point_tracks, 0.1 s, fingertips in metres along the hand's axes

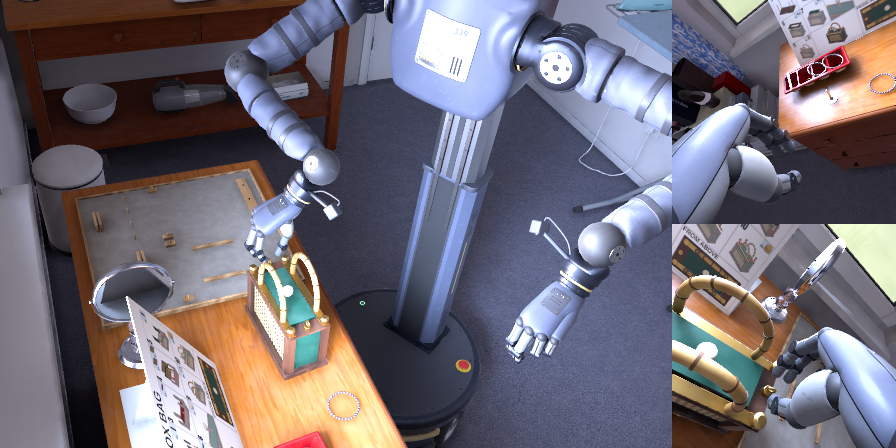R -137 61 1463, -11 72 68, -90 23 -38, 20, tips 14 29 125, 24 63 125, 5 65 125, -10 41 59, -21 39 53. L 324 211 1206, -10 74 66, 73 -40 55, 21, tips 15 -29 125, 24 -65 125, 6 -65 125, -10 -40 66, -21 -39 59. Base. Camera 1202, 9 -74 -67
0: (272.2, 210.0, 1.381)
1: (278.5, 249.9, 1.471)
2: (260.8, 254.5, 1.456)
3 thumb: (0.014, 0.029, 0.125)
4 index: (0.024, 0.063, 0.125)
5 middle: (0.005, 0.065, 0.125)
6 ring: (-0.010, 0.041, 0.059)
7 little: (-0.021, 0.039, 0.053)
10: (543.3, 299.0, 1.127)
11: (529.7, 339.7, 1.218)
12: (516.0, 351.5, 1.195)
13 thumb: (0.015, -0.029, 0.125)
14 index: (0.024, -0.065, 0.125)
15 middle: (0.006, -0.065, 0.125)
16 ring: (-0.010, -0.040, 0.066)
17 little: (-0.021, -0.039, 0.059)
base: (0.000, 0.000, 0.000)

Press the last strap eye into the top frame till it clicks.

0: (271.3, 205.5, 1.378)
1: (278.5, 246.6, 1.466)
2: (260.5, 251.7, 1.450)
3 thumb: (0.015, 0.028, 0.125)
4 index: (0.024, 0.064, 0.125)
5 middle: (0.006, 0.065, 0.125)
6 ring: (-0.010, 0.040, 0.064)
7 little: (-0.021, 0.039, 0.056)
10: (543.0, 298.6, 1.127)
11: (529.5, 339.4, 1.218)
12: (515.6, 351.3, 1.195)
16 ring: (-0.010, -0.040, 0.065)
